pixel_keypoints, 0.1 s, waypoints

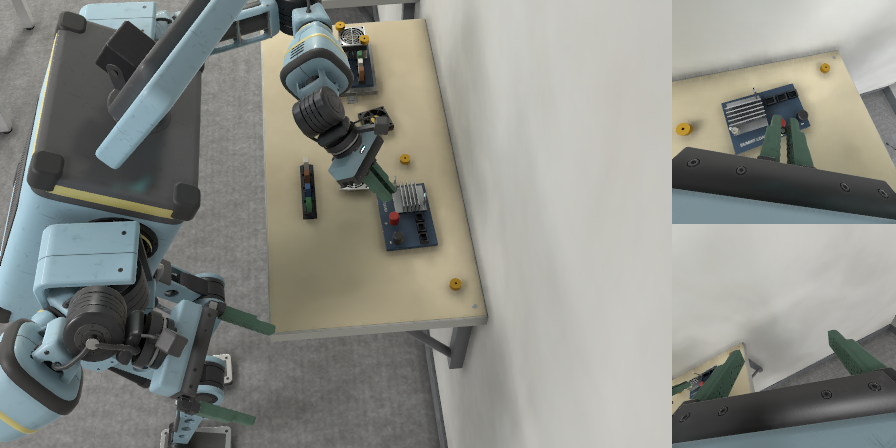R -104 190 1006, 87 35 35, -17 88 -45, 110. L 95 -61 1470, 60 65 46, -41 75 -52, 9. Base. Camera 1272, -3 -57 -82

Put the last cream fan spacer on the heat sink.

R329678499428649500406794500 L521386496559452502562440499 B500500500
